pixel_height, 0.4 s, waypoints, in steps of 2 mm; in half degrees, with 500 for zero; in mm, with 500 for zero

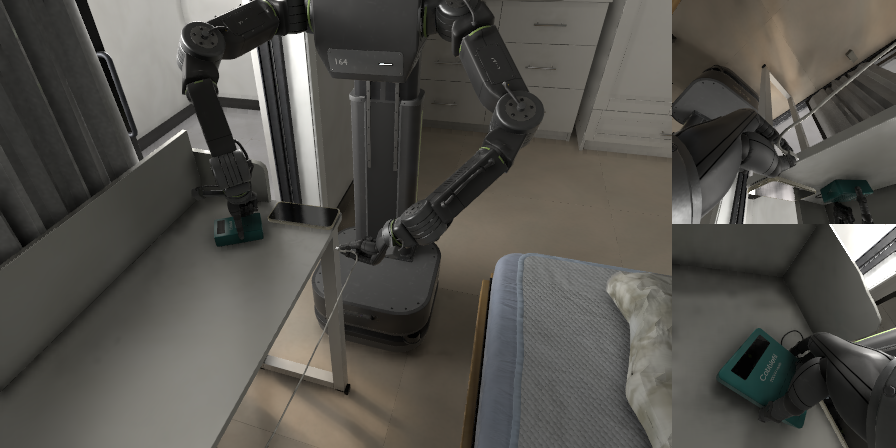R -262 642 845, 3 98 -19, -15 19 97, 48, tips 12 -1 105, 13 81 105, 5 37 55, -8 33 49, -17 32 45. L -16 649 754, -95 8 30, -13 -98 -17, 0, tips 12 -32 104, 14 -45 106, 5 -37 54, -8 -33 49, -18 -31 46. Camera 1414, -3 61 79, 100 6 0

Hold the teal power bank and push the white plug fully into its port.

R260229386499532483486t502542496i503455493m500500500r500500500l500500500 L344249382t502484494i503518492m500500500r500500500l500500500
